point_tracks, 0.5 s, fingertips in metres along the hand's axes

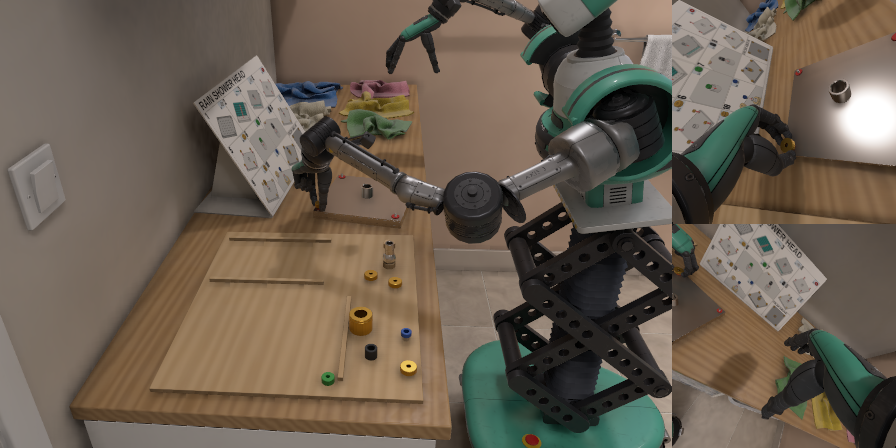R 201 -403 1496, 3 87 49, -99 -2 10, 96, tips 15 -12 123, 21 106 124, 4 106 125, -13 107 122, -28 104 102. L -35 -48 1291, 3 87 48, 24 46 -85, 17, tips 17 -32 124, 24 -65 125, 5 -63 125, -9 -40 61, -21 -39 55. Base. Camera 625, -3 -87 -49
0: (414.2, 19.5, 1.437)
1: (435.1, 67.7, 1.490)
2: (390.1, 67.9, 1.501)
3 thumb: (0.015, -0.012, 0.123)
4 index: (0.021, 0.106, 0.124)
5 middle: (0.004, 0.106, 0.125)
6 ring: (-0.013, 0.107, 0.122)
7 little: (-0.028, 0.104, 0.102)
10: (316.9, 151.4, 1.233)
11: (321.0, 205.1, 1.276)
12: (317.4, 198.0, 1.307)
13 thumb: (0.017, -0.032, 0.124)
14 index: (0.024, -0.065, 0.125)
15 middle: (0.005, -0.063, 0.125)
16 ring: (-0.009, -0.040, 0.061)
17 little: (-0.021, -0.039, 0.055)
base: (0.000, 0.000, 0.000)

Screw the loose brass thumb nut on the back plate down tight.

0: (414.2, 19.6, 1.437)
1: (435.1, 67.7, 1.490)
2: (390.1, 68.0, 1.501)
10: (317.1, 151.1, 1.233)
11: (325.4, 204.1, 1.278)
12: (313.6, 197.9, 1.306)
13 thumb: (0.017, -0.030, 0.124)
14 index: (0.024, -0.067, 0.125)
15 middle: (0.006, -0.065, 0.125)
16 ring: (-0.009, -0.040, 0.063)
17 little: (-0.021, -0.039, 0.056)
